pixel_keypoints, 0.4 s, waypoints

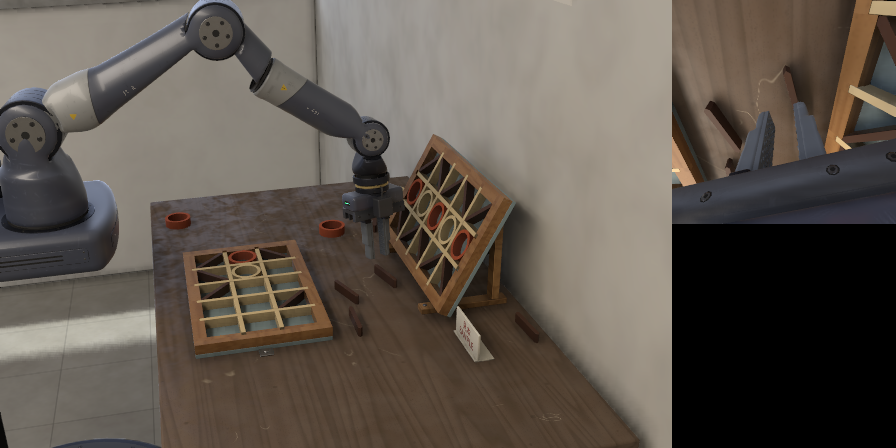R 80 51 1589, 9 95 29, 87 -22 45, 22. Base. Camera 755, -2 -91 -41

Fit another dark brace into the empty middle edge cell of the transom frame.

R539452506536543505553536506 B500500500
